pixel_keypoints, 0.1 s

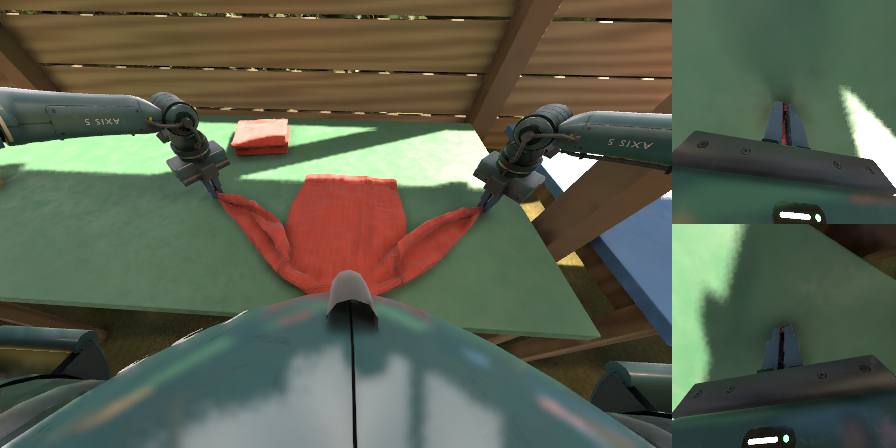R 370 -47 554, 8 57 82, 57 65 -50, 4. L -315 -85 587, -7 57 82, 67 -58 46, 6. Base. Head 3 52. Camera 434, 0 -62 -78

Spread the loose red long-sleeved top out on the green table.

R675416500645468497651475503 L360396501385447504373456497 B500500500
